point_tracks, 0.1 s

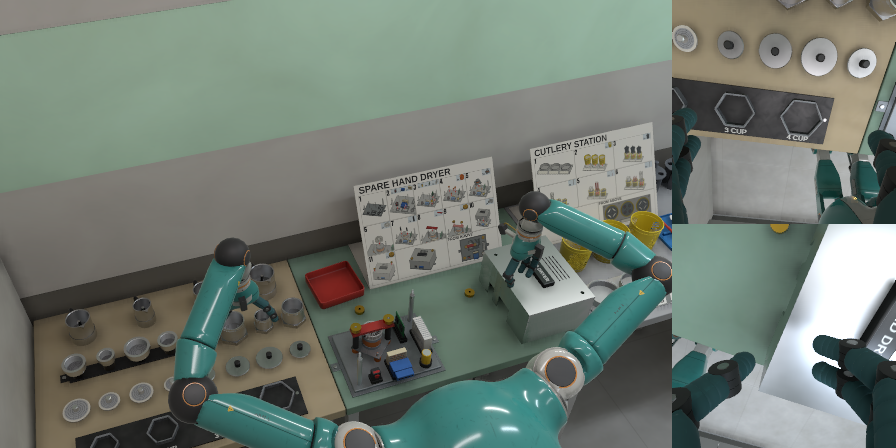R 464 133 1782, 1 74 67, 73 -47 50, 44, tips 0 -31 145, 12 30 147, -12 30 146. L -212 236 1610, 1 74 68, 92 -27 28, 126, tips 0 75 145, 12 -74 147, -12 -74 147. Base. Camera 2346, -1 -74 -68
0: (525.3, 241.4, 1.702)
1: (509.7, 281.8, 1.766)
2: (524.7, 269.2, 1.798)
3: (0.000, -0.031, 0.145)
4: (0.012, 0.030, 0.147)
5: (-0.012, 0.030, 0.146)
10: (237.2, 290.8, 1.529)
11: (272.7, 316.0, 1.631)
12: (211.8, 335.8, 1.590)
13: (0.000, 0.075, 0.145)
14: (0.012, -0.074, 0.147)
15: (-0.012, -0.074, 0.147)
base: (0.000, 0.000, 0.000)

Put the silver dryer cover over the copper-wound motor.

0: (538.2, 232.1, 1.728)
1: (520.3, 270.6, 1.798)
2: (539.0, 261.2, 1.821)
10: (237.2, 290.8, 1.529)
11: (272.7, 316.1, 1.631)
12: (211.8, 335.8, 1.590)
